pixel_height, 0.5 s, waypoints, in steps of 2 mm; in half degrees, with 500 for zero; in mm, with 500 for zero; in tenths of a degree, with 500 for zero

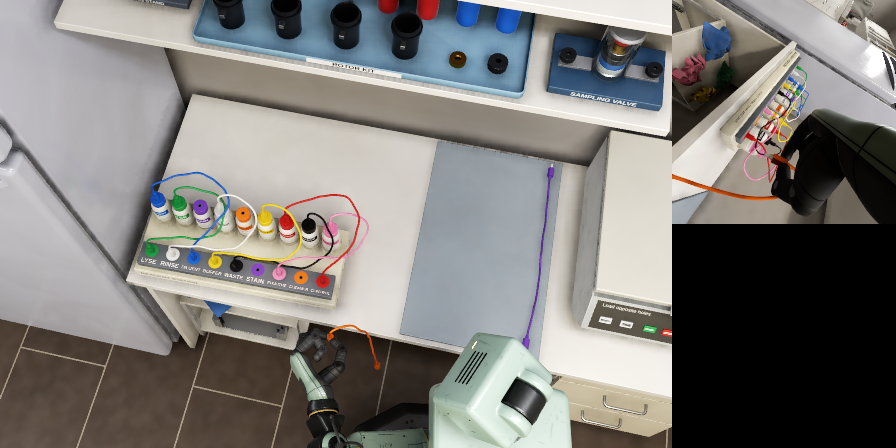R -38 1622 465, 49 13 86, -87 1 50, 0, tips 23 42 128, 25 68 131, 8 54 76, -13 52 68. Base. Camera 2530, -2 91 41, 100 2 0

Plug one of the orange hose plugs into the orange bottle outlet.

R266295496490482506501t503524486i506476482m500500500r500500500 B500500500
